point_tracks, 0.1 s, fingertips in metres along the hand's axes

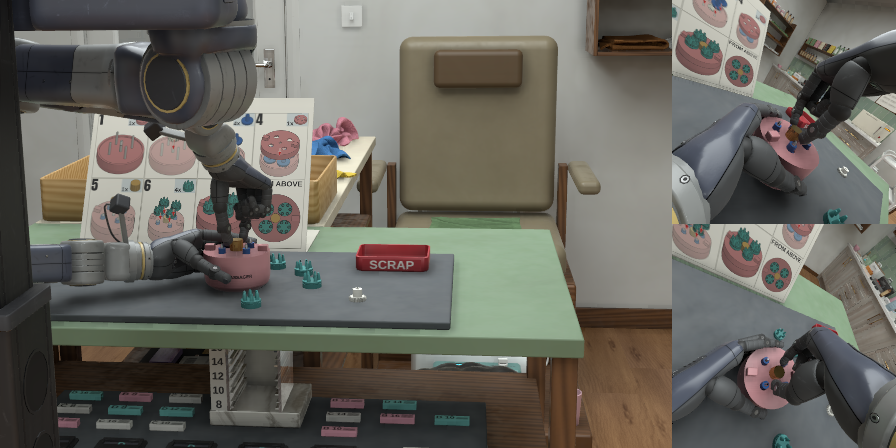R -157 15 1749, 0 98 21, 51 -18 84, 15, tips 15 26 124, 15 67 126, 7 44 74, -10 40 66, -21 39 60. L -156 59 1757, 94 28 -17, -27 39 -88, 96, tips 14 10 124, 21 -111 121, 4 -105 126, -12 -102 123, -28 -101 104. Base. Camera 485, -1 -98 -22
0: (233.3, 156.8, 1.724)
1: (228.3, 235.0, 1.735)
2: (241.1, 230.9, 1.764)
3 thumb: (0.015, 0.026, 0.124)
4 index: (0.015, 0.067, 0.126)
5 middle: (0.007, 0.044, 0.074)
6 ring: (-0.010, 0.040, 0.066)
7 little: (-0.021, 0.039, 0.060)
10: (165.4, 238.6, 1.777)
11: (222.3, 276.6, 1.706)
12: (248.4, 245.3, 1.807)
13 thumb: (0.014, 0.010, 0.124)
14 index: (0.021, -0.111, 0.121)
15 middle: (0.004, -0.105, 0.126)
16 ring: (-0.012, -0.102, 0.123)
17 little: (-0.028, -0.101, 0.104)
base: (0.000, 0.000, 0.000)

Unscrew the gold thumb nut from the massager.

0: (232.5, 156.4, 1.727)
1: (225.7, 234.2, 1.740)
2: (243.2, 230.7, 1.764)
10: (165.7, 240.3, 1.778)
11: (223.4, 276.9, 1.710)
12: (247.6, 248.5, 1.805)
13 thumb: (0.013, -0.005, 0.127)
14 index: (0.019, -0.106, 0.123)
15 middle: (0.004, -0.095, 0.127)
16 ring: (-0.011, -0.098, 0.124)
17 little: (-0.027, -0.103, 0.104)
